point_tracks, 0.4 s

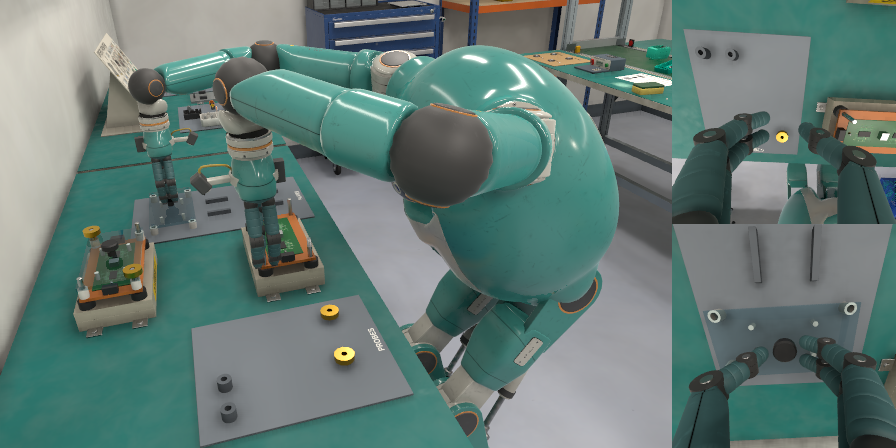R -372 -71 1226, 5 89 44, 29 41 -86, 33, tips 0 -26 145, 12 25 147, -12 25 147. L -106 36 796, 4 89 46, -27 -44 86, 31, tips 0 25 146, 12 -23 147, -12 -24 147. Base. Camera 1347, -5 -88 -46
0: (157.1, 139.4, 1.172)
1: (167.4, 186.9, 1.249)
2: (168.0, 195.6, 1.203)
3: (0.000, -0.026, 0.145)
4: (0.012, 0.025, 0.147)
5: (-0.012, 0.025, 0.147)
10: (252.5, 170.7, 0.741)
11: (258.9, 239.6, 0.819)
12: (264.5, 256.5, 0.774)
13: (0.000, 0.025, 0.146)
14: (0.012, -0.023, 0.147)
15: (-0.012, -0.024, 0.147)
base: (0.000, 0.000, 0.000)

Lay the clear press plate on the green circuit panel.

0: (158.0, 142.8, 1.176)
1: (168.3, 190.9, 1.248)
2: (168.7, 197.9, 1.211)
3: (0.000, -0.020, 0.145)
4: (0.012, 0.018, 0.147)
5: (-0.012, 0.018, 0.147)
10: (252.5, 170.7, 0.741)
11: (259.0, 239.5, 0.819)
12: (264.6, 256.5, 0.774)
